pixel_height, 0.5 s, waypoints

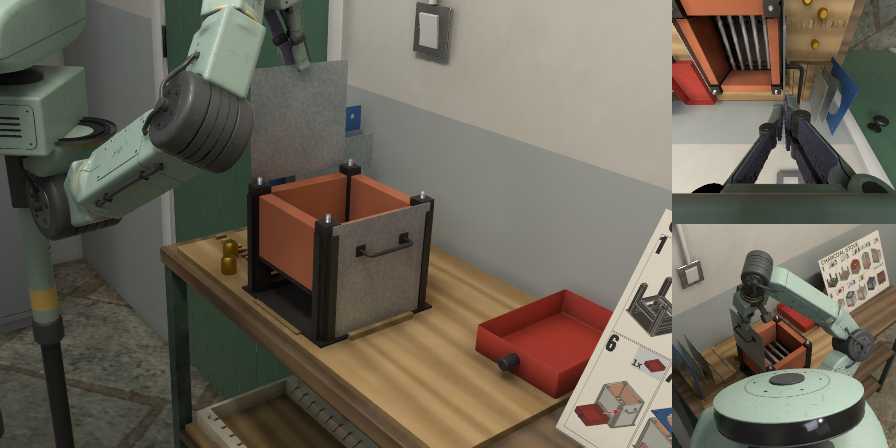R -48 228 1174, 27 94 20, -60 0 80, 1. Base. Camera 600, 1 39 92, 100 -4 0

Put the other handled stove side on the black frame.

R299136253500500500499
